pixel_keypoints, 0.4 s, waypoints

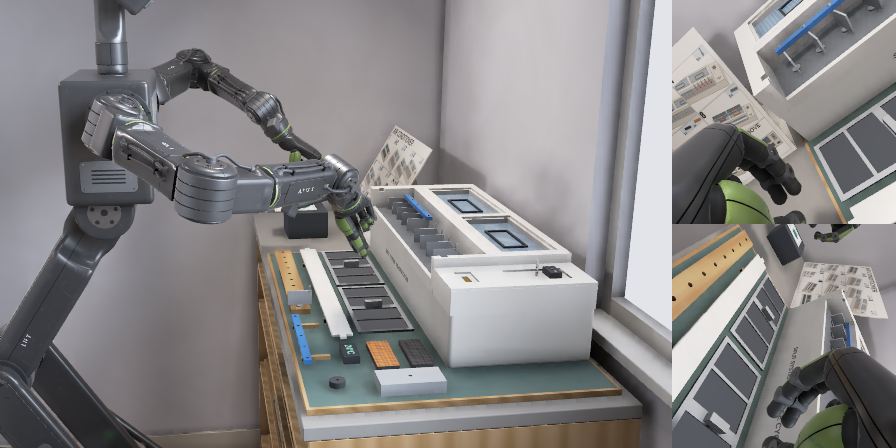R 49 48 1673, 39 84 37, -12 -36 93, 13, tips 15 32 124, 24 61 125, 7 61 125, -10 40 66, -21 39 60. L -74 -91 2083, 0 97 26, -99 4 -16, 11, tips 15 -34 124, 23 -60 125, 6 -60 125, -10 -40 66, -21 -40 59. Base. Camera 639, 1 -97 -26

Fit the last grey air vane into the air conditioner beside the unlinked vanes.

R439505526464585523461574526t500500500i500500500m500500500r500500500l500500500 L469373500461444500476444500t500499500i500501500m500501500r500500500l500500500 B500500500
